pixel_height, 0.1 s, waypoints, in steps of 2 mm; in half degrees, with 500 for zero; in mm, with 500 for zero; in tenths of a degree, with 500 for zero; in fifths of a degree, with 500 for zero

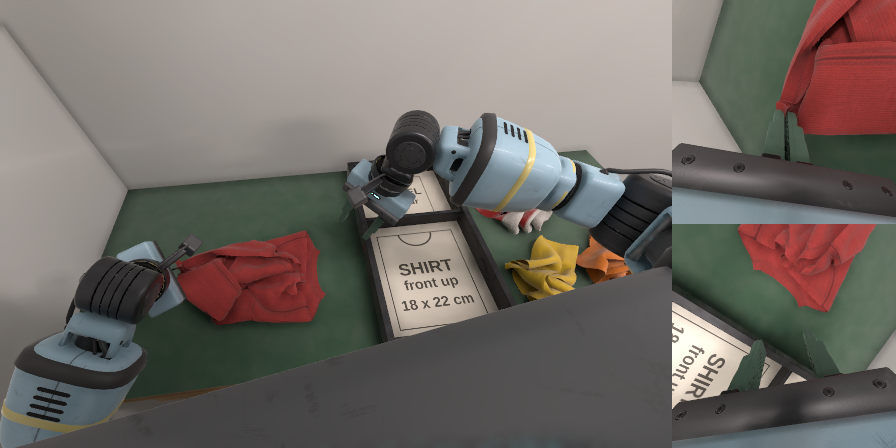R 40 473 369, -34 94 2, -80 -30 52, 47. L -316 522 293, -22 79 57, 45 60 -66, 2. Base. Head -15 52. Camera 1399, 0 79 61, 100 0 0

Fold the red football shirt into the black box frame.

R357220464503496499500 L170271435500501499498 B500500500
